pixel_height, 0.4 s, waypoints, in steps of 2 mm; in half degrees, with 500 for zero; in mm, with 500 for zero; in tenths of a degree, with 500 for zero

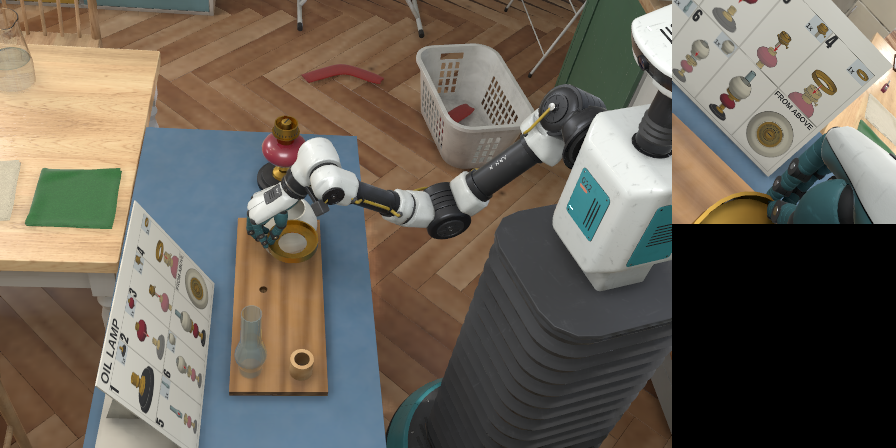R -33 1178 1043, 3 100 0, -97 3 -23, 0, tips 16 42 124, 22 52 126, 5 52 125, -13 46 121, -28 49 109. Base. Camera 2121, 7 73 68, 100 -9 0

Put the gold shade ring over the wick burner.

R267186498500552494500t505536479i497476488m500489494r501497498l500501500 B500500500
